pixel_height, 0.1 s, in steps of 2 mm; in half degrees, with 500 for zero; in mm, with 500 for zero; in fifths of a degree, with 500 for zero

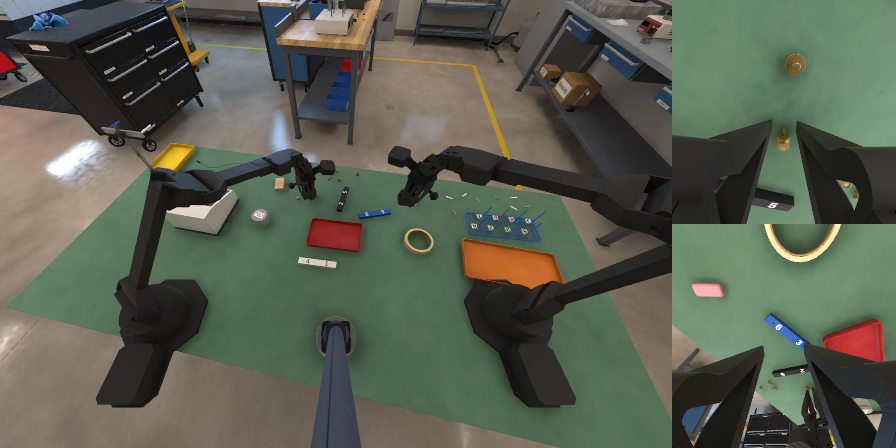R 204 513 456, -23 94 26, -57 9 -82, 36. L -92 643 584, 18 98 11, -21 -7 98, 22. Head 0 55. Camera 1508, 0 82 57, 100 0 0

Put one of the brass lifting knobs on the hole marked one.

R402197497500500500499 L312194433500499500501
